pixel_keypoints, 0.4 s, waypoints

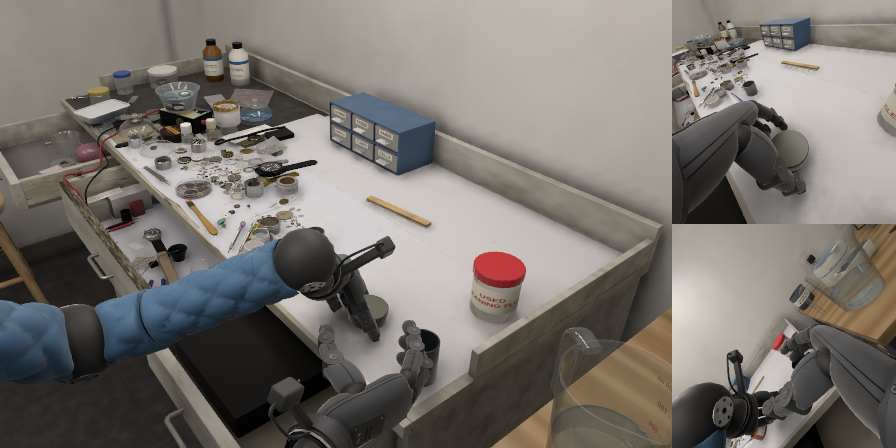R 37 128 658, -8 -52 85, 99 7 13, 76, tips 17 0 123, 28 93 125, 6 93 125, -17 93 121. L 40 128 854, 43 74 51, 22 47 -86, 53, tips 17 1 124, 28 -93 125, 6 -44 75, -13 -41 66. Camera 567, -1 -85 -52

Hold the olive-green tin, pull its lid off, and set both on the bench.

R547795499488664499574669500t500501501i500500500m500499500r500500500 L489536496532646498520604494t500500500i500500500m500500500r500500501
